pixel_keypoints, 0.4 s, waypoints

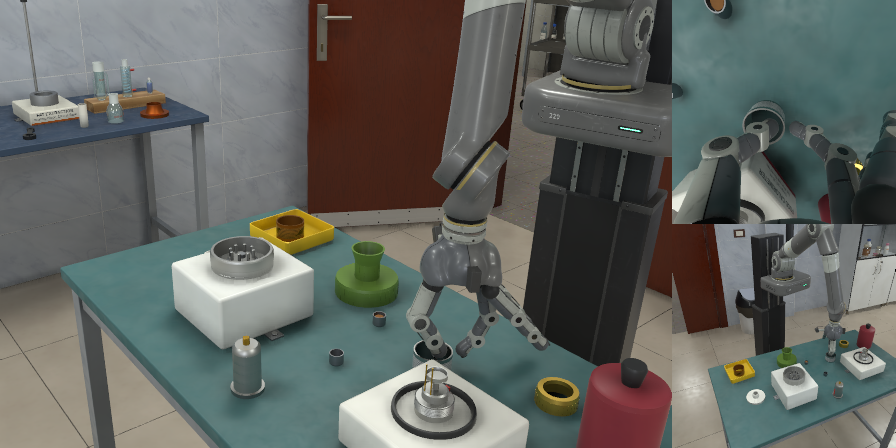R 171 177 1064, -3 92 40, 99 -4 15, 14, tips 0 -19 176, 30 124 157, 0 17 178, -30 125 157. Camera 627, 2 -92 -40

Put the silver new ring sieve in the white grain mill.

R622570500606678501622676500t500505500i500500500m500495500r500500500
